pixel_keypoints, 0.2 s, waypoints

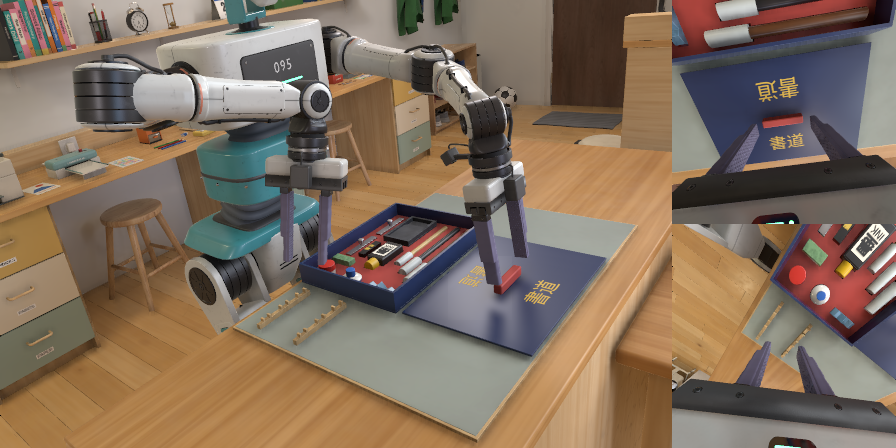R -52 53 958, -3 97 24, 98 8 -20, 49. L 299 69 978, 24 92 31, 65 -39 65, 96. Base. Camera 554, -14 -90 -41

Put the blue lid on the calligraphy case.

R470441500 L659466501684541502655585501 B500500500
